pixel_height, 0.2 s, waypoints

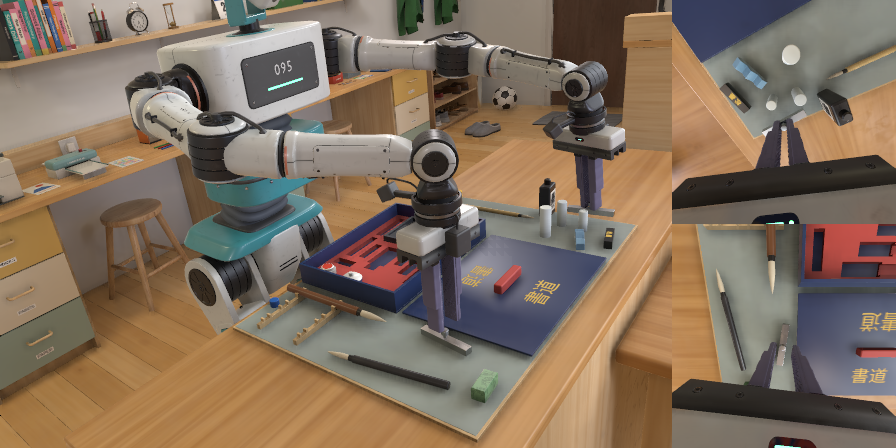R 99 500 726, 0 100 0, 76 0 65, 28. L 465 502 1080, 13 99 8, -54 0 84, 11. Base. Camera 554, -6 41 91, 99 14 0

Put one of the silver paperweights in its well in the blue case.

R443316054 L574179106500487500489 B500500500
